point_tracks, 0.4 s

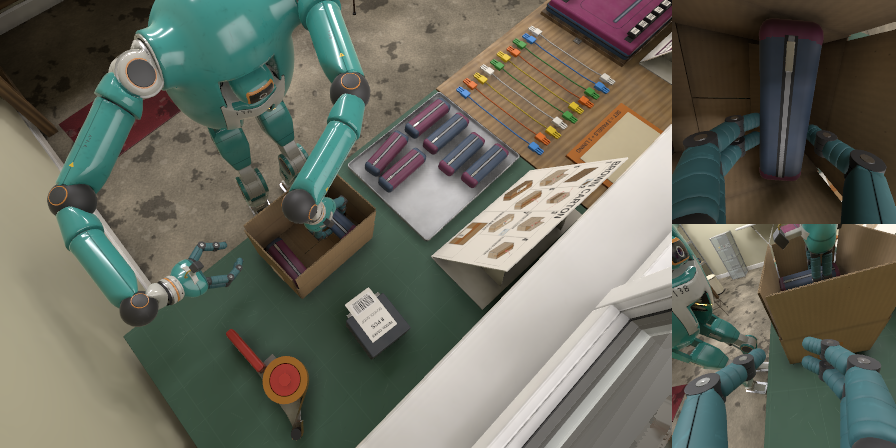R -261 77 992, 60 -41 69, 65 75 -12, 40, tips 0 -29 145, 12 28 147, -12 28 146. L -6 -12 1071, 30 10 95, 64 -76 -12, 46, tips 0 31 145, 12 -32 146, -12 -32 146. Base. Camera 1096, -2 -38 -93
0: (185.9, 279.5, 0.910)
1: (220.3, 245.4, 0.996)
2: (235.5, 264.0, 0.989)
3: (0.000, -0.029, 0.145)
4: (0.012, 0.028, 0.147)
5: (-0.012, 0.028, 0.146)
10: (317.1, 212.5, 0.957)
11: (340.7, 208.8, 1.067)
12: (324.7, 227.9, 1.075)
13: (0.000, 0.031, 0.145)
14: (0.012, -0.032, 0.146)
15: (-0.012, -0.032, 0.146)
base: (0.000, 0.000, 0.000)

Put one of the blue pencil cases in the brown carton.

0: (186.0, 279.4, 0.910)
1: (220.3, 245.2, 0.996)
2: (235.6, 264.0, 0.989)
4: (0.012, 0.028, 0.146)
10: (323.1, 219.7, 1.023)
11: (345.3, 215.2, 1.130)
12: (334.0, 229.1, 1.140)
13: (0.000, 0.012, 0.140)
14: (0.012, -0.015, 0.142)
15: (-0.012, -0.016, 0.143)
